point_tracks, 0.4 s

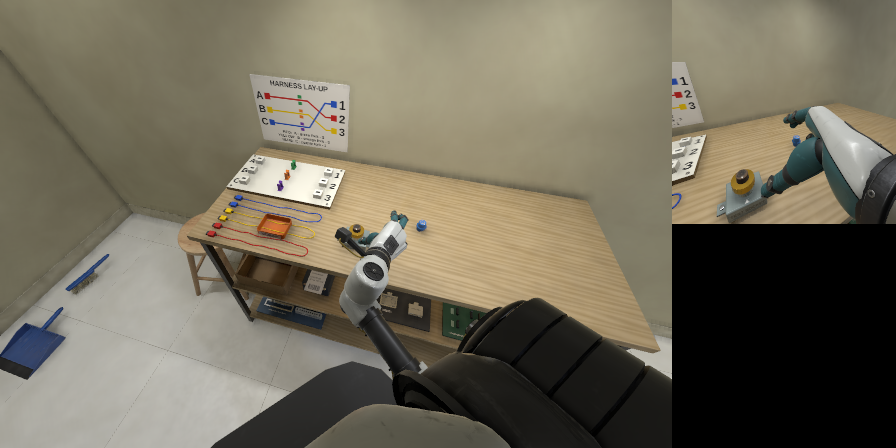R 117 12 728, -10 -15 98, 80 -60 -1, 96, tips 15 -12 123, 23 106 124, 6 106 125, -10 40 68, -22 39 64. Base. Head -31 48. Camera 714, 0 -66 -75
0: (391.5, 236.3, 0.610)
1: (360.9, 240.4, 0.729)
2: (395.0, 214.7, 0.727)
3: (0.015, -0.012, 0.123)
4: (0.023, 0.106, 0.124)
5: (0.006, 0.106, 0.125)
6: (-0.010, 0.040, 0.068)
7: (-0.022, 0.039, 0.064)
base: (0.000, 0.000, 0.000)
head: (-0.546, 0.845)

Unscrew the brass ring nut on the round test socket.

0: (386.6, 231.8, 0.617)
1: (362.0, 236.8, 0.737)
2: (390.6, 217.1, 0.736)
3: (0.015, 0.002, 0.124)
4: (0.023, 0.089, 0.125)
5: (0.006, 0.093, 0.125)
6: (-0.010, 0.040, 0.066)
7: (-0.021, 0.039, 0.061)
head: (-0.544, 0.846)
